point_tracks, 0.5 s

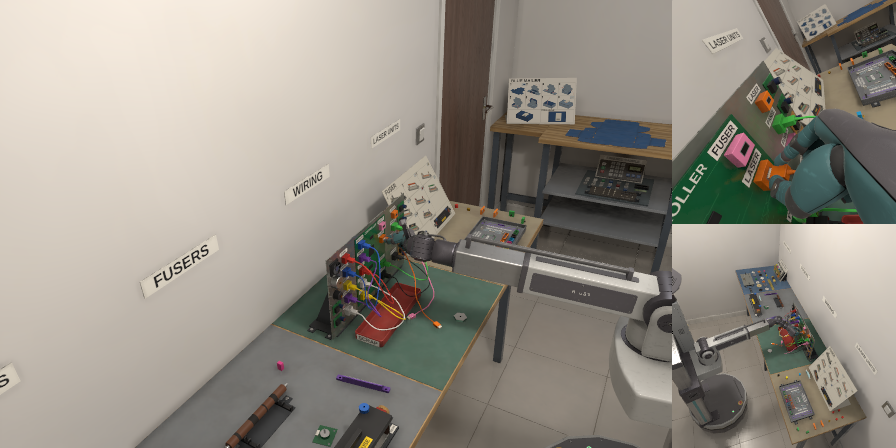R 182 53 1768, -72 15 68, 62 -32 72, 0, tips 15 38 121, 20 63 123, 7 32 70, -8 29 64, -17 31 57. Base. Camera 1964, -6 -88 -47
0: (416.9, 233.7, 1.687)
1: (386.4, 239.5, 1.761)
2: (389.5, 237.5, 1.776)
3: (0.015, 0.038, 0.121)
4: (0.020, 0.063, 0.123)
5: (0.007, 0.032, 0.070)
6: (-0.008, 0.029, 0.064)
7: (-0.017, 0.031, 0.057)
base: (0.000, 0.000, 0.000)

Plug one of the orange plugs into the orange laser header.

0: (415.8, 232.4, 1.686)
1: (385.6, 239.2, 1.761)
2: (388.8, 237.2, 1.775)
3: (0.017, 0.054, 0.114)
4: (0.019, 0.041, 0.116)
5: (0.007, 0.033, 0.070)
6: (-0.008, 0.029, 0.063)
7: (-0.016, 0.031, 0.057)
